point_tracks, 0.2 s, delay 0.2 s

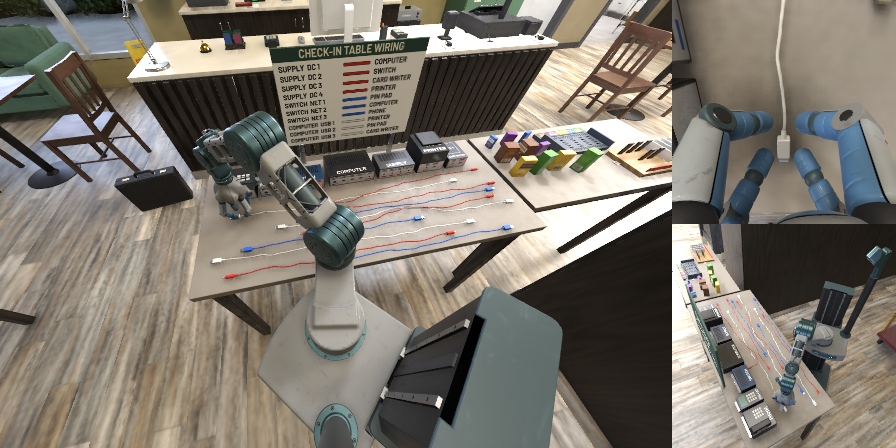R -373 -54 877, -1 59 81, -54 68 -50, 38, tips 0 -28 158, 29 0 158, 0 28 157, -29 0 158. Base. Head -54 54. Camera 720, 0 -59 -81
0: (228.0, 187.2, 0.780)
1: (245.1, 204.6, 0.892)
2: (234.0, 214.2, 0.863)
3: (0.000, -0.028, 0.158)
4: (0.029, 0.000, 0.158)
5: (0.000, 0.028, 0.157)
6: (-0.029, 0.000, 0.158)
base: (0.000, 0.000, 0.000)
head: (-0.942, 0.941)

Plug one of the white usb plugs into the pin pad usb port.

0: (230.4, 192.1, 0.799)
1: (246.5, 208.6, 0.910)
2: (235.6, 218.0, 0.881)
3: (0.000, -0.029, 0.158)
6: (-0.029, 0.000, 0.157)
